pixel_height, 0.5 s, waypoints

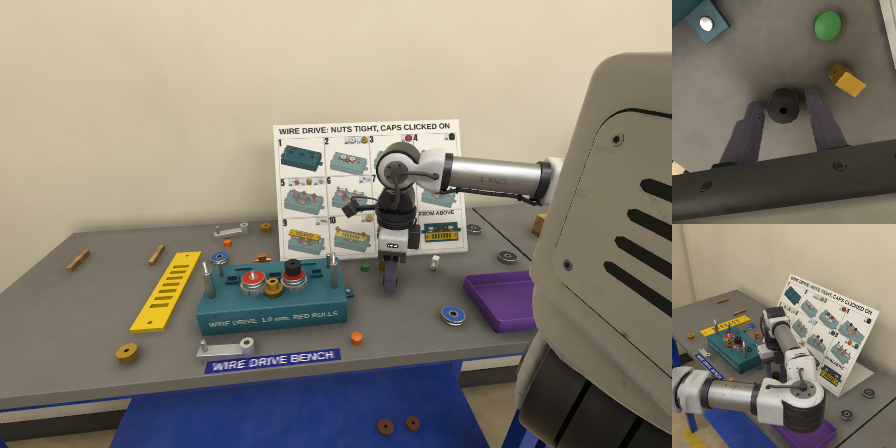R 100 391 508, 1 100 0, 21 0 98, 40. Base. Camera 412, -1 47 88, 100 1 0

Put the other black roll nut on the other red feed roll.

R390278017500500500460 B500500500
